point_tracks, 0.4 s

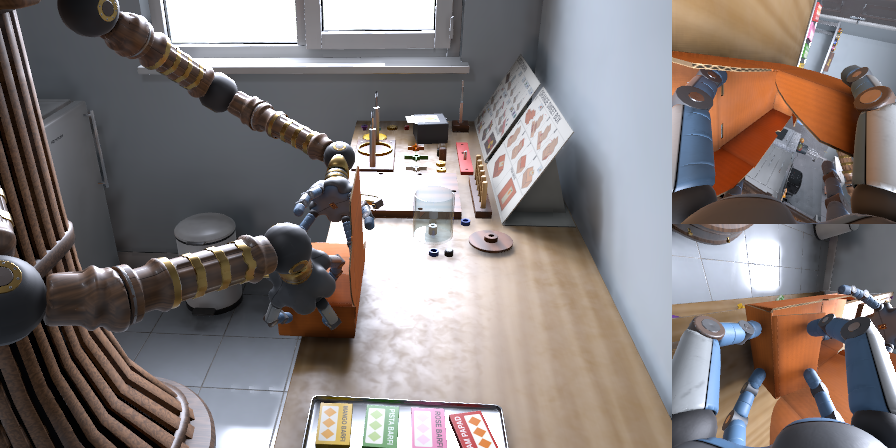R -54 148 1281, 9 39 92, 75 -63 19, 95, tips 0 -56 179, 57 0 179, 1 58 179, -56 0 178. L -17 35 1458, -9 73 -68, 82 -33 -47, 195, tips 0 110 179, 110 0 179, 0 -109 179, -110 0 179. Base. Camera 799, -3 -89 -45
0: (299.4, 278.5, 1.171)
1: (285.7, 315.9, 1.270)
2: (329.3, 278.2, 1.292)
3: (0.000, -0.056, 0.179)
4: (0.057, 0.000, 0.179)
5: (0.001, 0.058, 0.179)
6: (-0.056, 0.000, 0.178)
10: (332.4, 201.2, 1.539)
11: (367.2, 222.9, 1.407)
12: (290.1, 253.2, 1.508)
13: (0.000, 0.110, 0.179)
14: (0.110, 0.000, 0.179)
15: (0.000, -0.109, 0.179)
16: (-0.110, 0.000, 0.179)
base: (0.000, 0.000, 0.000)

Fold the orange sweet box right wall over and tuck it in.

0: (303.6, 268.7, 1.197)
1: (291.7, 314.6, 1.277)
2: (327.5, 287.5, 1.309)
3: (0.000, -0.046, 0.176)
4: (0.041, 0.000, 0.175)
5: (0.000, 0.042, 0.175)
6: (-0.041, 0.000, 0.175)
10: (332.8, 203.6, 1.543)
11: (368.0, 226.2, 1.412)
12: (289.5, 254.5, 1.510)
14: (0.135, -0.010, 0.165)
15: (0.001, -0.110, 0.180)
16: (-0.109, 0.000, 0.179)
